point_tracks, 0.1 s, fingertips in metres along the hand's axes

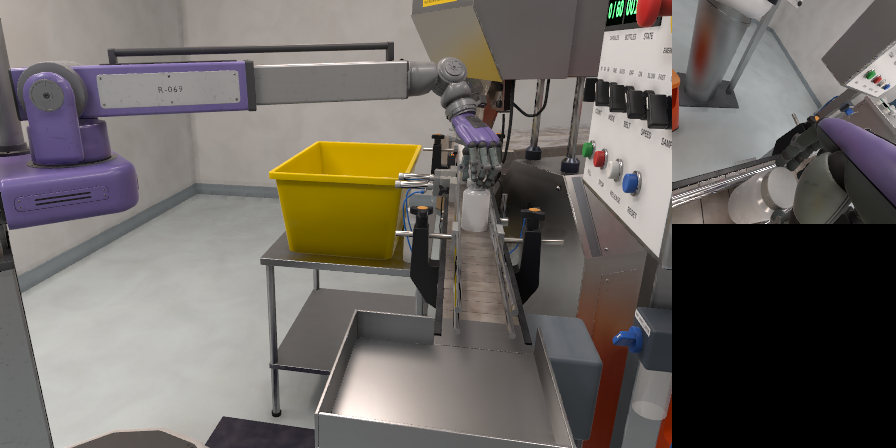R 306 -96 1125, 1 95 31, 46 28 -84, 44, tips 2 14 120, 22 69 122, 5 76 123, -13 71 119, -28 73 108. Camera 373, 0 -95 -31
0: (485.4, 119.6, 1.087)
1: (470.4, 174.3, 1.152)
2: (491.4, 180.5, 1.098)
3 thumb: (0.002, 0.014, 0.120)
4 index: (0.022, 0.069, 0.122)
5 middle: (0.005, 0.076, 0.123)
6 ring: (-0.013, 0.071, 0.119)
7 little: (-0.028, 0.073, 0.108)

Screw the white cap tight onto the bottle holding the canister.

0: (484.8, 119.7, 1.088)
1: (463.9, 174.6, 1.150)
2: (496.3, 180.2, 1.102)
3 thumb: (0.013, 0.012, 0.121)
4 index: (0.021, 0.080, 0.123)
5 middle: (0.005, 0.082, 0.122)
6 ring: (-0.013, 0.081, 0.119)
7 little: (-0.028, 0.082, 0.107)
